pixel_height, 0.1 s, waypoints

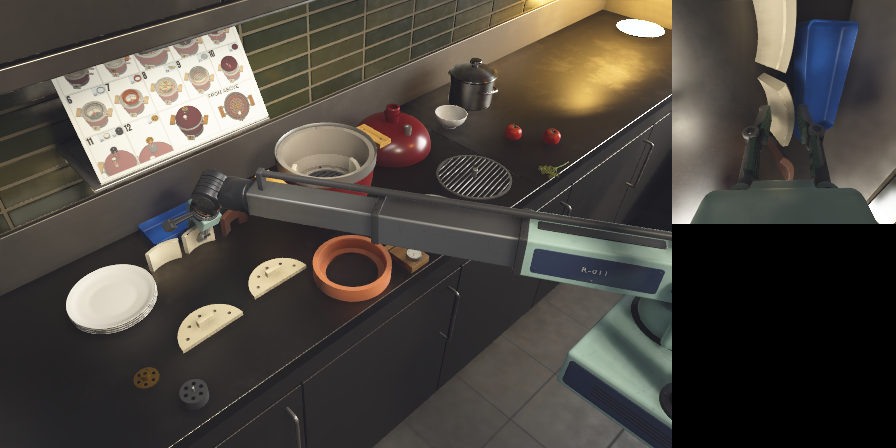R -356 973 1103, -34 86 38, -57 -51 64, 34. Base. Camera 1028, 0 65 76, 100 0 0

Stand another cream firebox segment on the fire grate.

R196229053499501499500
